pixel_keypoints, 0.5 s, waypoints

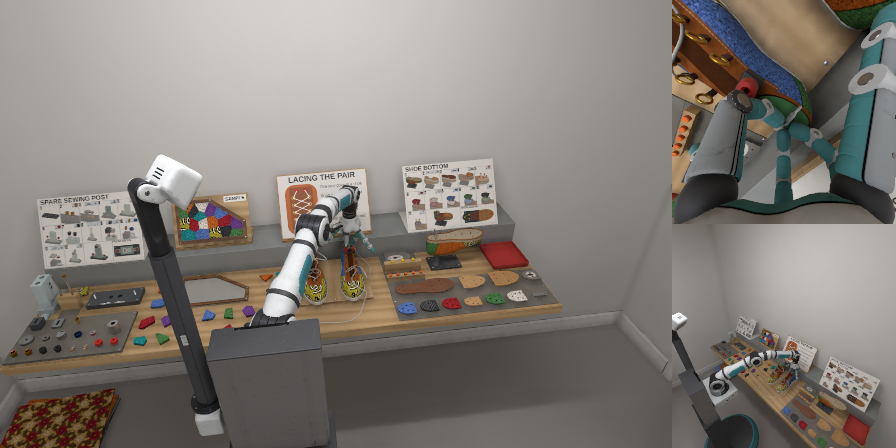R 57 91 1908, 1 84 54, 21 -53 82, 12, tips 0 -13 132, 112 -36 130, 8 12 133, -9 11 133, -111 -36 131. Base. Camera 1203, -5 -85 -53

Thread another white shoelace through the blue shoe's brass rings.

R512496500511531503513528497t500506501i502500498m496494500r505495500l499500499 B500500500
